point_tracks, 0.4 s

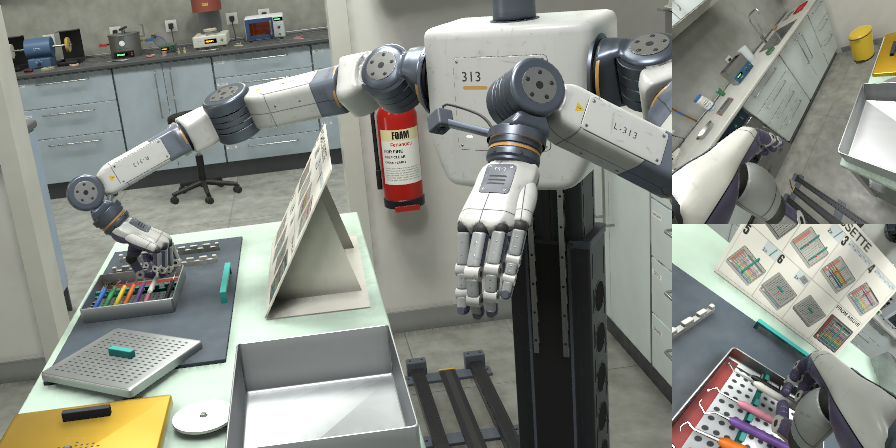R -348 111 1752, 11 95 30, 99 -10 -4, 0, tips 18 35 106, 19 54 108, 7 44 67, -10 41 60, -22 40 54. L 172 68 1006, 11 95 30, 51 -31 80, 96, tips 15 12 123, 21 -106 124, 4 -106 125, -13 -107 122, -28 -104 102. Base. Camera 631, -11 -95 -30
0: (147.4, 221.5, 1.716)
1: (153.0, 280.0, 1.753)
2: (163.0, 278.9, 1.752)
3: (0.018, 0.035, 0.106)
4: (0.019, 0.054, 0.108)
5: (0.007, 0.044, 0.067)
6: (-0.010, 0.041, 0.060)
7: (-0.022, 0.040, 0.054)
10: (481.0, 181.3, 0.971)
11: (506.2, 265.7, 1.053)
12: (467.6, 303.4, 0.960)
13: (0.015, 0.012, 0.123)
14: (0.021, -0.106, 0.124)
15: (0.004, -0.106, 0.125)
16: (-0.013, -0.107, 0.122)
17: (-0.028, -0.104, 0.102)
base: (0.000, 0.000, 0.000)

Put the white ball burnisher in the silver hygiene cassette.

0: (149.6, 232.1, 1.724)
1: (155.1, 290.2, 1.760)
2: (165.3, 289.2, 1.759)
3: (0.018, 0.037, 0.105)
4: (0.019, 0.051, 0.106)
5: (0.006, 0.044, 0.067)
6: (-0.011, 0.041, 0.060)
7: (-0.021, 0.041, 0.054)
